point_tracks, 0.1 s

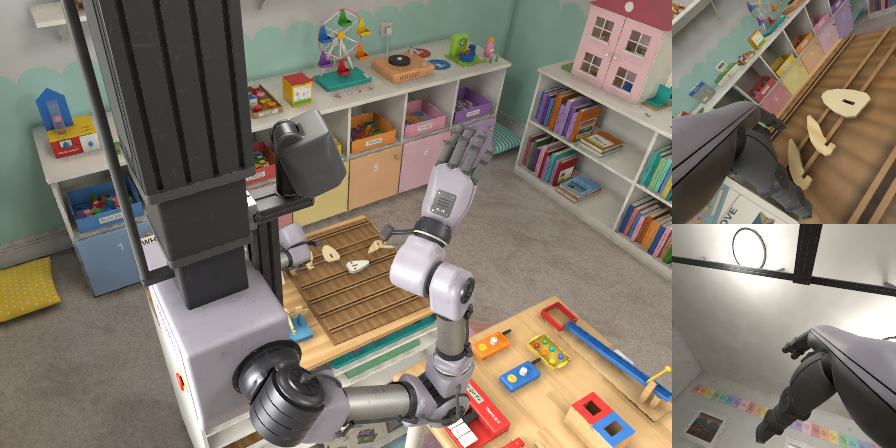R 222 -116 983, 51 -57 65, 1 -75 -67, 96, tips 15 -12 123, 26 105 124, 5 106 125, -16 106 122, -40 102 103. L -140 118 1923, -3 76 64, 12 64 -76, 71, tips 15 12 123, 26 -104 125, 5 -44 74, -11 -40 66, -27 -38 59. Base. Camera 1388, 2 -77 -64
0: (432.6, 194.1, 0.905)
1: (454.2, 184.0, 1.021)
2: (464.8, 130.3, 0.944)
3: (0.015, -0.012, 0.123)
4: (0.026, 0.105, 0.124)
5: (0.005, 0.106, 0.125)
6: (-0.016, 0.106, 0.122)
7: (-0.040, 0.102, 0.103)
10: (294.5, 230.8, 1.846)
11: (295.8, 265.9, 1.889)
12: (294.1, 247.9, 1.958)
13: (0.015, 0.012, 0.123)
14: (0.026, -0.104, 0.125)
15: (0.005, -0.044, 0.074)
16: (-0.011, -0.040, 0.066)
17: (-0.027, -0.038, 0.059)
base: (0.000, 0.000, 0.000)

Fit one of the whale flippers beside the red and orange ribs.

10: (290.8, 231.9, 1.861)
11: (292.2, 266.6, 1.904)
12: (291.4, 248.6, 1.973)
14: (0.026, -0.105, 0.125)
16: (-0.012, -0.040, 0.066)
